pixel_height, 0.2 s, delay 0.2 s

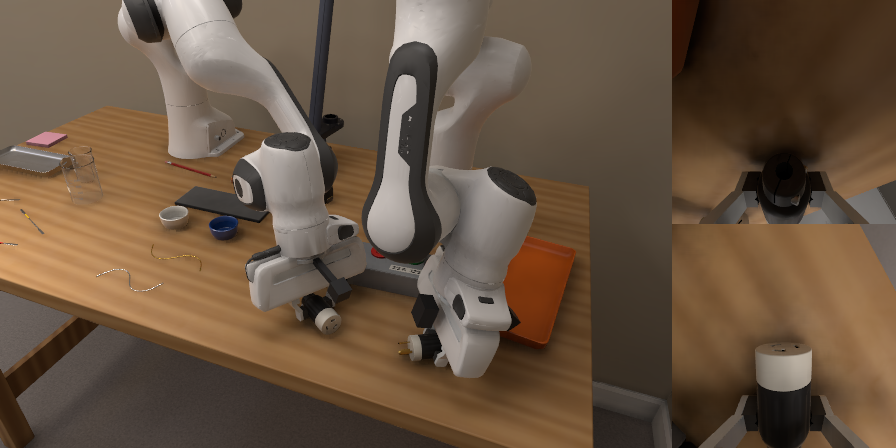R -34 576 645, 13 97 -21, -84 0 -54, 37. L 153 575 558, -24 97 -3, 14 0 -99, 37. Camera 596, 0 54 84, 100 0 0

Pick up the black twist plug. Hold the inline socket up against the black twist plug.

R314297038500500500490 L436335038500500500463
